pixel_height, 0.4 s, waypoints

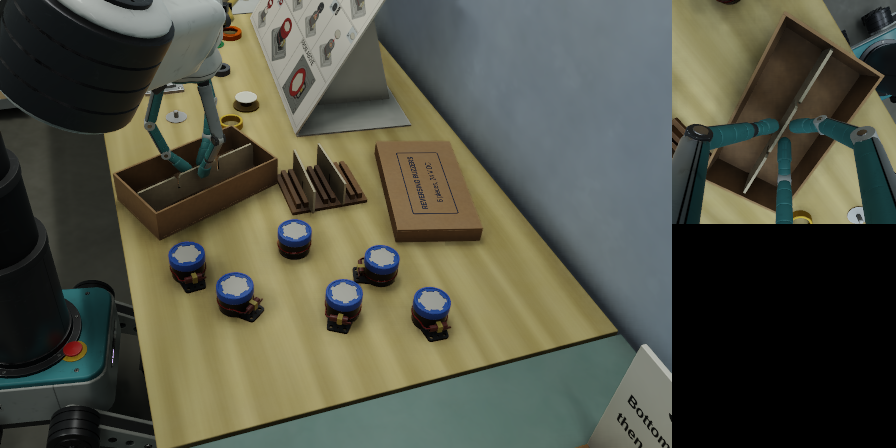R -158 579 777, 1 100 -2, -68 2 74, 13, tips 0 -13 200, 11 7 200, -11 7 200. Base. Camera 624, 4 66 75, 100 -6 0

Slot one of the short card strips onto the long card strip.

R206146078500486500501t500500500i500500500m500500500 B500500500
